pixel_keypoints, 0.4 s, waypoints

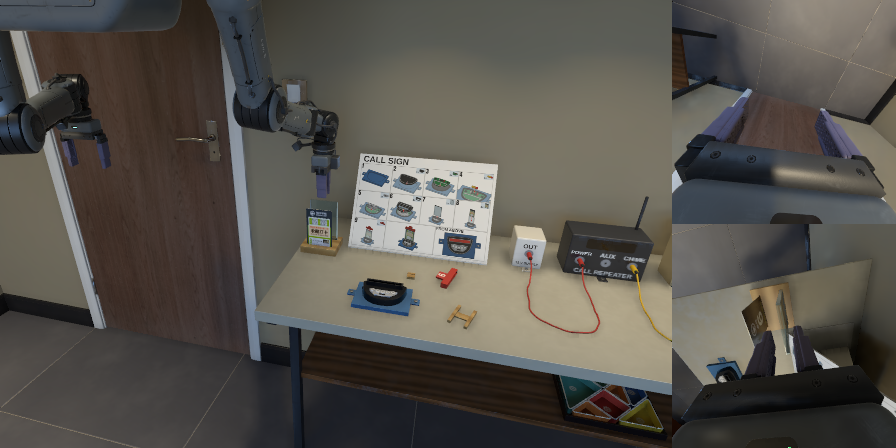R -38 -99 1320, -1 90 43, 24 -41 88, 28. L -713 -178 1254, -1 90 43, -99 -8 14, 94. Base. Camera 1416, 1 -90 -43

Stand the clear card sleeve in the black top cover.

R488427523486486522490477522 L245345500 B500500500
